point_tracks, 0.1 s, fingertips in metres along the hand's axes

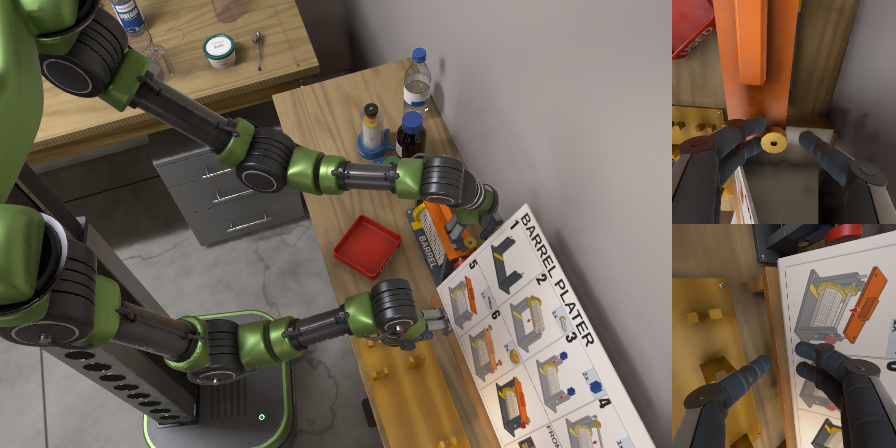R 202 218 1276, 67 18 72, 69 -52 -51, 23, tips 0 -21 145, 12 20 146, -12 19 147. L 291 29 1320, 13 58 81, 95 -29 5, 34, tips 0 24 146, 12 -26 147, -12 -27 147. Base. Camera 1356, -7 -48 -87
0: (398.8, 325.9, 1.190)
1: (425.9, 334.2, 1.287)
2: (442.1, 325.2, 1.265)
3 thumb: (0.000, -0.021, 0.145)
4 index: (0.012, 0.020, 0.146)
5 middle: (-0.012, 0.019, 0.147)
10: (475.2, 202.7, 1.223)
11: (484.4, 233.2, 1.321)
12: (460.4, 240.6, 1.318)
13 thumb: (0.000, 0.024, 0.146)
14 index: (0.012, -0.026, 0.147)
15 middle: (-0.012, -0.027, 0.147)
base: (0.000, 0.000, 0.000)

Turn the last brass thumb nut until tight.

0: (398.8, 324.2, 1.191)
1: (425.8, 332.9, 1.288)
2: (442.0, 323.8, 1.266)
3 thumb: (0.000, -0.021, 0.146)
4 index: (0.012, 0.020, 0.147)
10: (463.4, 208.7, 1.220)
11: (472.6, 239.1, 1.318)
12: (450.5, 246.0, 1.315)
13 thumb: (0.000, 0.024, 0.145)
14 index: (0.012, -0.022, 0.146)
15 middle: (-0.012, -0.023, 0.147)
base: (0.000, 0.000, 0.001)
